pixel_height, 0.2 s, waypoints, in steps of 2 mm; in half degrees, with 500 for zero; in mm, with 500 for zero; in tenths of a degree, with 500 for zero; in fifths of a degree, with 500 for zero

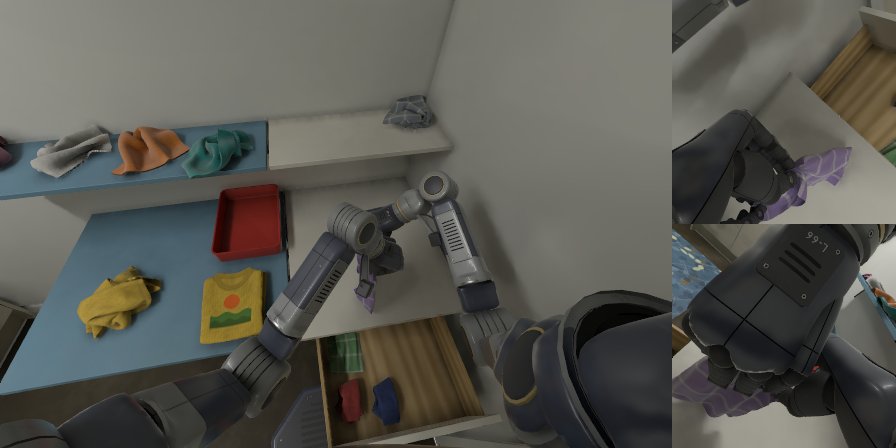R 81 577 369, -15 99 4, -98 -14 -17, 0, tips 19 44 123, 20 59 124, 8 53 126, -13 50 121, -27 52 109. L 98 577 294, -20 97 16, -98 -19 -5, 0, tips 13 -33 124, 17 -47 124, 4 -46 126, -12 -47 122, -27 -49 109. Base. Head -10 52. Camera 1549, 0 79 61, 100 0 0

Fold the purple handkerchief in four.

R371244486500502500500t502536478i500481492m497487493r500500500l500500500 L380269486500502500500t504481494i502511495m501506497r500500500l500500500 B500500500
